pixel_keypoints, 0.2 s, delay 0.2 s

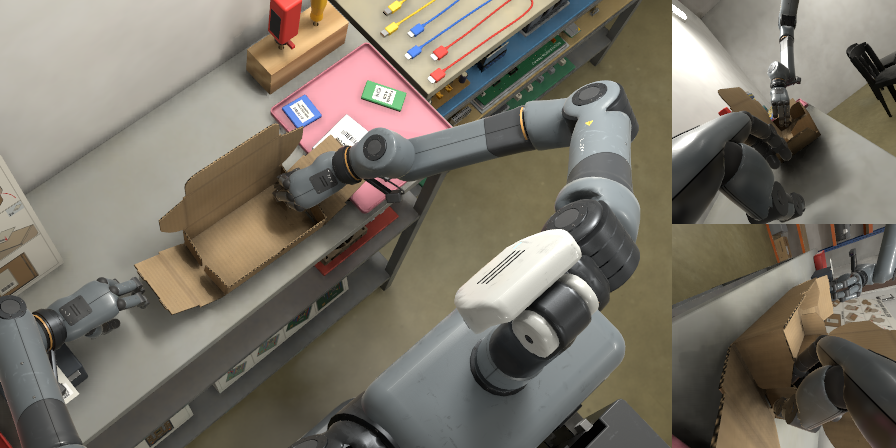R -79 -64 1675, -46 -11 88, -76 56 -33, 0, tips 15 41 123, 24 55 125, 6 53 124, -14 43 56. L -340 142 1520, 27 9 96, -72 68 14, 41, tips 17 -18 124, 26 -75 124, 6 -75 124, -13 -40 67. Camera 1544, 11 -39 -92

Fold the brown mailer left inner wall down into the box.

R484453503460440504450451503t506527487i499485494m500486493r500500500 L268610507299621507321587503t500499500i500500500m500500500r500500501
